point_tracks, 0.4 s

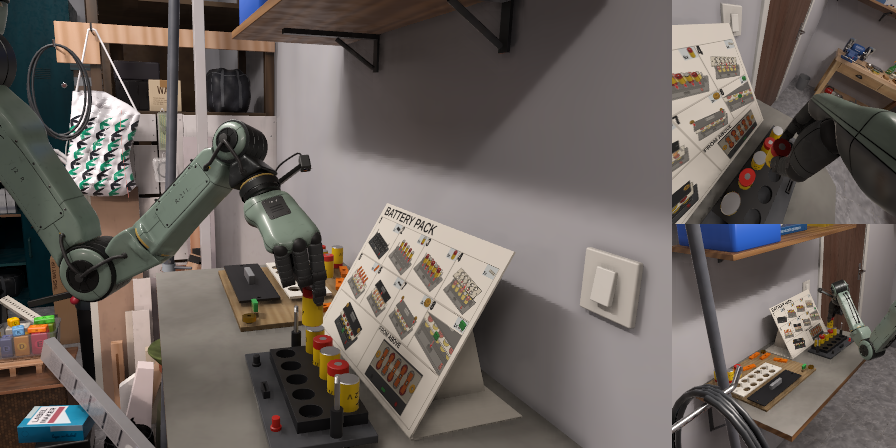R -38 103 842, 22 93 31, 41 20 -89, 16, tips 20 31 148, 20 78 150, 9 54 76, -14 51 68. Base. Camera 453, 2 -98 -20
0: (292.0, 217.8, 0.805)
1: (306.4, 285.6, 0.858)
2: (314.8, 292.7, 0.826)
3: (0.020, 0.031, 0.148)
4: (0.020, 0.078, 0.150)
5: (0.009, 0.054, 0.076)
6: (-0.014, 0.051, 0.068)
base: (0.000, 0.000, 0.000)

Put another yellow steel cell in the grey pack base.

0: (287.7, 237.9, 0.726)
1: (307.6, 314.3, 0.768)
2: (311.2, 319.7, 0.748)
3: (0.021, 0.039, 0.146)
4: (0.022, 0.069, 0.148)
6: (-0.014, 0.051, 0.069)
